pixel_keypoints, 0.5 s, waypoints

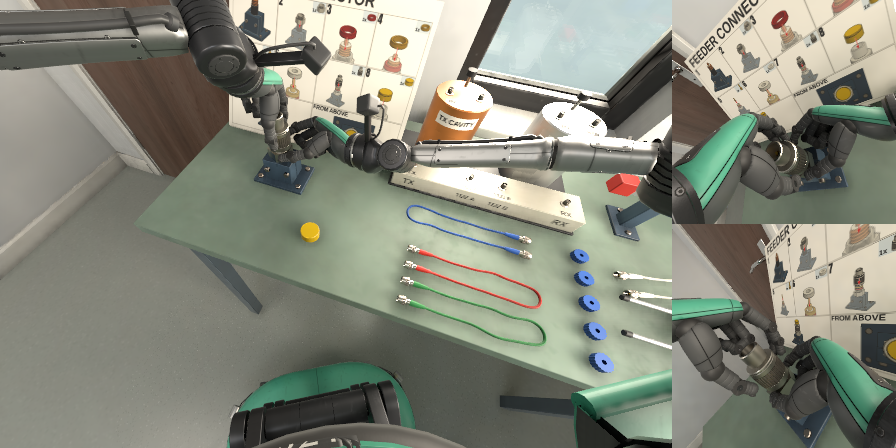R -102 -148 497, -94 29 18, -17 -84 52, 21, tips 15 24 124, 17 74 125, 6 45 62, -10 43 56, -22 42 50. L -110 -170 465, -4 54 84, -4 84 -54, 50, tips 15 -14 124, 23 -79 126, 6 -79 125, -10 -40 66, -21 -39 59. Base. Camera 420, 4 -54 -84

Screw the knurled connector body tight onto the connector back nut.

R505352500448392508447379493t506535486i503466488m500500500r500499500l501500500 L427255500455370522425349478t500500500i500500500m501499500r500500500l500500500 B500500500
